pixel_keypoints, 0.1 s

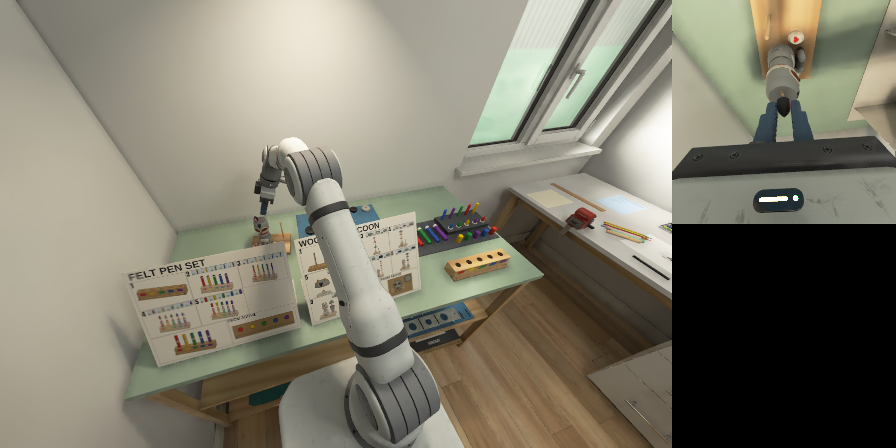R -282 -55 872, -35 73 58, 19 66 -72, 17. Base. Camera 755, 0 -73 -68

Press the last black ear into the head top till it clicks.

R431445510425479507425485516
